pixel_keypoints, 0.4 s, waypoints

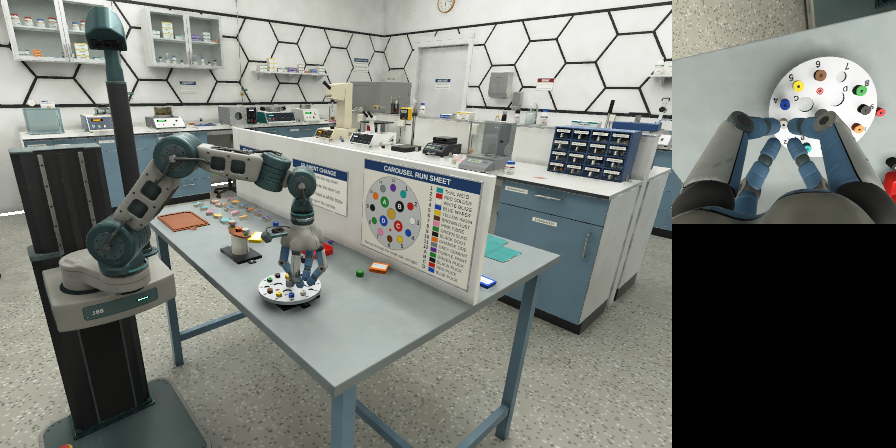R -87 145 1033, -2 94 33, 28 -31 91, 20, tips 0 -20 157, 20 0 157, 0 19 157, -20 0 157. Base. Camera 1407, 2 -94 -33

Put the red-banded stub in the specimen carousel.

R465504499457579473473556524t500470500i537500500m500537500r463500500 B500500500
